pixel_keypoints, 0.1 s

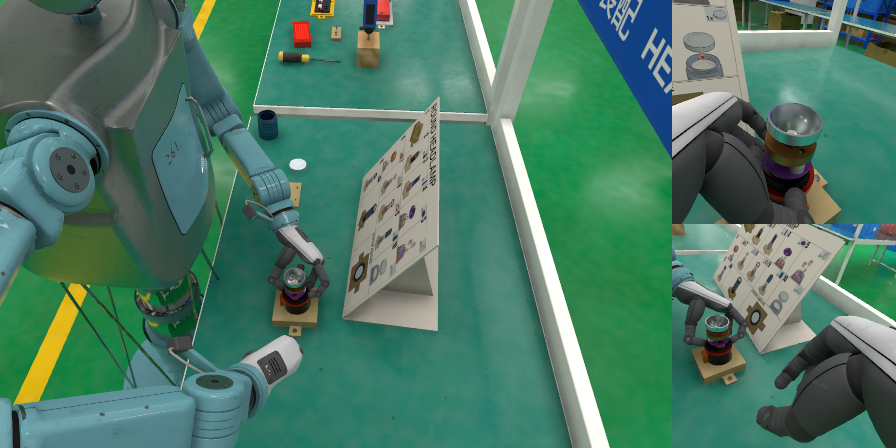R -107 207 782, -26 28 92, 85 -39 36, 12, tips 16 28 124, 15 66 125, 6 43 74. L -82 142 1011, -23 97 3, -95 -23 19, 29, tips 16 -17 107, 16 -79 108, 6 -45 62. Base. Camera 904, 1 -67 -75

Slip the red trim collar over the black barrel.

R442695500421707501438694499t500500500i500500500m500501500 L472517500450603499466609502t500494498i501509498
